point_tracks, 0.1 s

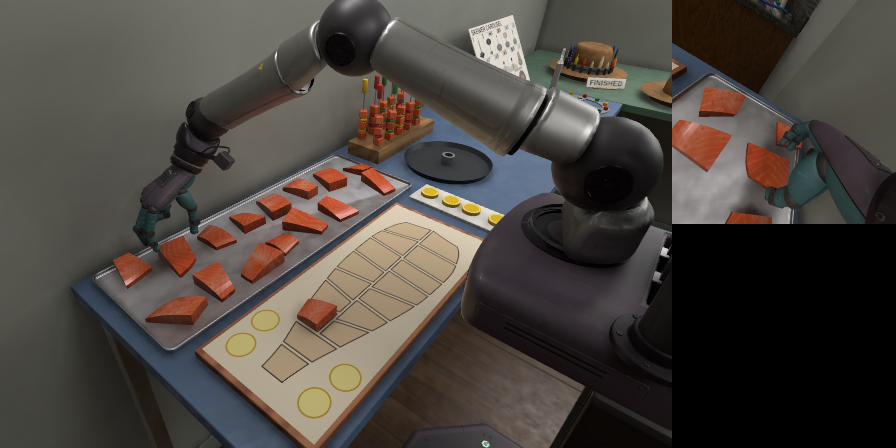R -315 23 842, -2 82 57, -76 36 -54, 63, tips 15 7 124, 24 86 125, 6 86 125, -9 40 66, -22 39 59. Base. Camera 571, 2 -82 -57
0: (160.3, 180.7, 0.773)
1: (193.2, 226.9, 0.864)
2: (151.9, 243.0, 0.819)
3: (0.015, 0.007, 0.124)
4: (0.024, 0.086, 0.125)
5: (0.006, 0.086, 0.125)
6: (-0.009, 0.040, 0.066)
7: (-0.022, 0.039, 0.059)
base: (0.000, 0.000, 0.000)

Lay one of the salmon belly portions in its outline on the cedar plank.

0: (159.8, 182.1, 0.776)
1: (192.5, 228.0, 0.868)
2: (151.2, 243.9, 0.822)
3: (0.015, 0.008, 0.124)
6: (-0.009, 0.040, 0.065)
7: (-0.021, 0.039, 0.059)
